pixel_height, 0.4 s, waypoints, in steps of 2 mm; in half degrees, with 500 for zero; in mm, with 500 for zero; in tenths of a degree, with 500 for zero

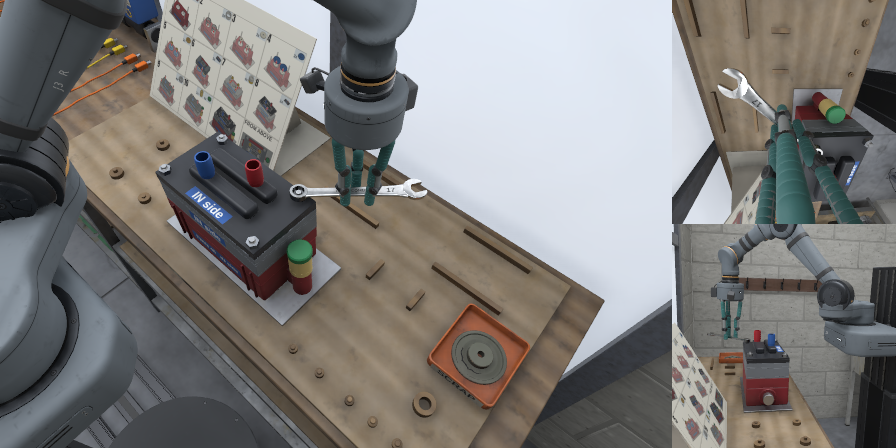R 45 519 438, 1 100 1, 4 1 -100, 27. Base. Camera 1560, 2 81 59, 100 -2 0

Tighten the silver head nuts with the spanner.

R354203520500531501474 B500500500
